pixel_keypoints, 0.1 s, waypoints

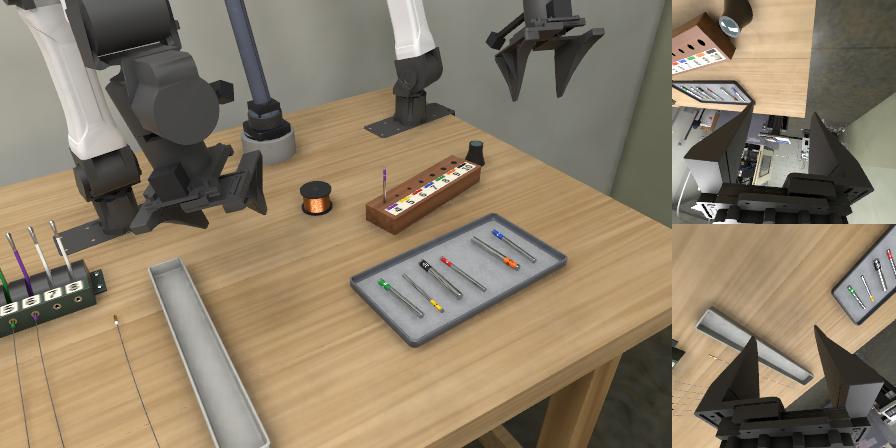R -124 -14 626, 30 77 56, 95 -21 -23, 75. L 326 -214 854, 12 99 2, 98 -12 14, 75. Camera 1309, -5 -82 -57

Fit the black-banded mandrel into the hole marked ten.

R318356502328516467401484476 L690192500
